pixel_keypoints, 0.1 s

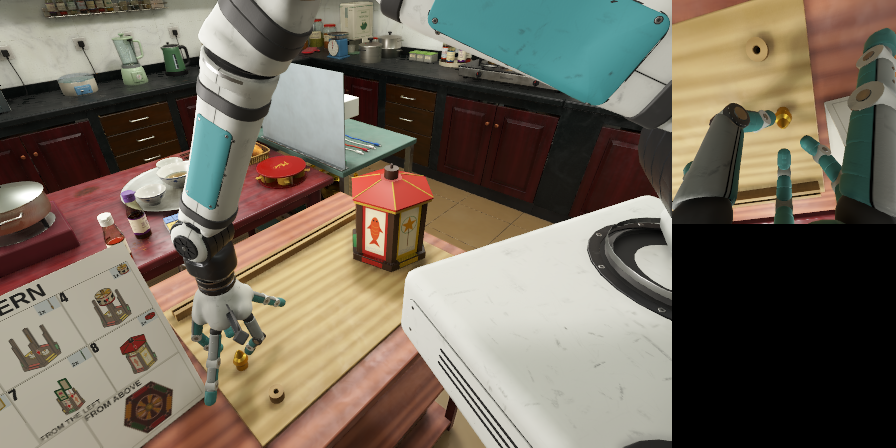R -188 221 684, 3 83 56, -92 -19 34, 44, tips 0 -30 147, 112 -36 130, 17 24 146, -18 25 147, -111 -36 131. Base. Camera 642, -3 -83 -56

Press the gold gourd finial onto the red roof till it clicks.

R388616515414690515389676512i501499499m500500500r500500500l498499498 B500500500
